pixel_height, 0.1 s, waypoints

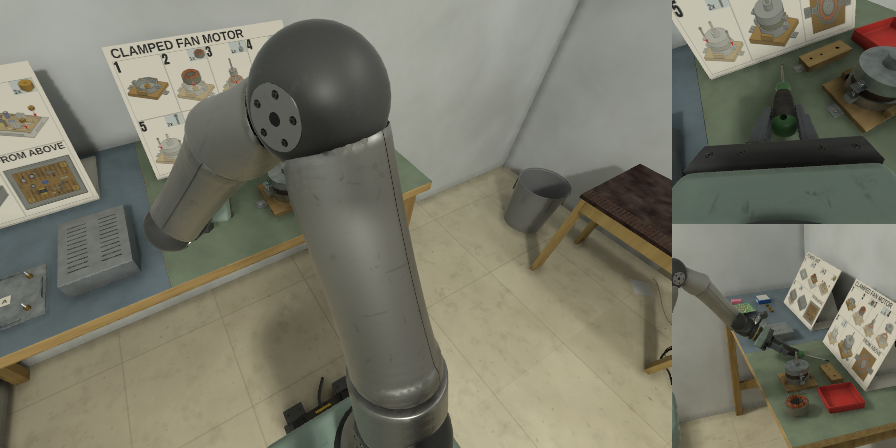R -262 490 520, -7 54 84, 100 0 9, 32. Base. Camera 540, 0 74 68, 100 0 0

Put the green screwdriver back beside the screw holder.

R217209023503500500495 B500500500
